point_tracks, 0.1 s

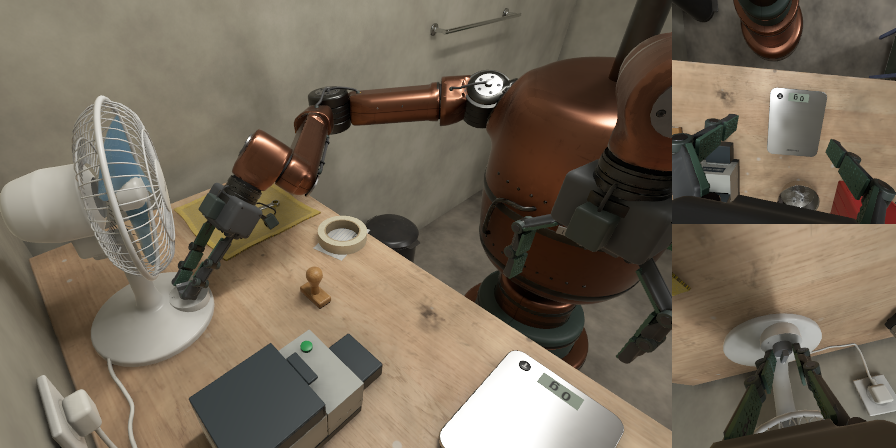R -268 105 697, -52 85 5, 67 45 -60, 31. L 279 106 472, 1 80 61, 52 51 -68, 138. Camera 565, -1 -80 -60
0: (221.1, 224.6, 0.691)
1: (181.6, 273.5, 0.712)
2: (193.8, 288.5, 0.682)
10: (602.9, 233.0, 0.399)
11: (629.3, 357.6, 0.418)
12: (508.9, 270.6, 0.526)

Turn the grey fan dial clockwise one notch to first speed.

0: (222.6, 225.9, 0.687)
1: (184.0, 275.3, 0.708)
2: (191.7, 286.7, 0.685)
10: (602.8, 232.8, 0.399)
11: (629.3, 357.4, 0.418)
12: (508.9, 270.5, 0.526)
